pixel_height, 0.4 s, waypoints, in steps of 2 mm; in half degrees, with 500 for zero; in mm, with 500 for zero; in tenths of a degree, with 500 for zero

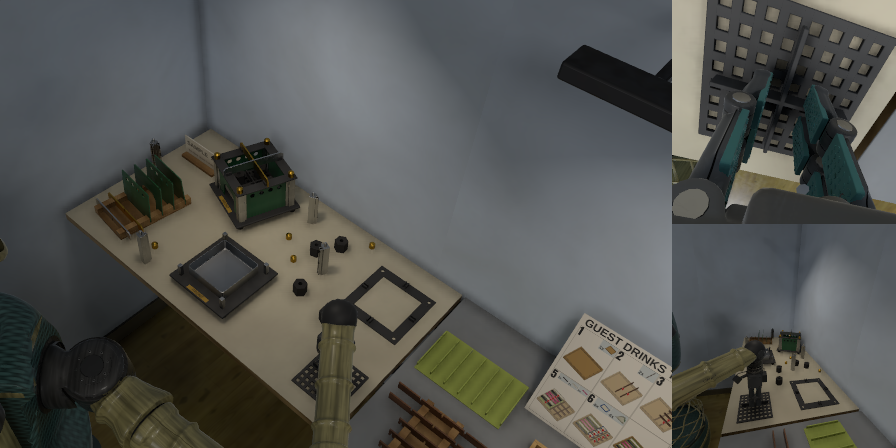R 107 1509 930, 0 100 0, 76 0 -65, 30. Base. Camera 2332, 6 72 69, 100 -8 0

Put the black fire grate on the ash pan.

R331373403501500500500 B500500500
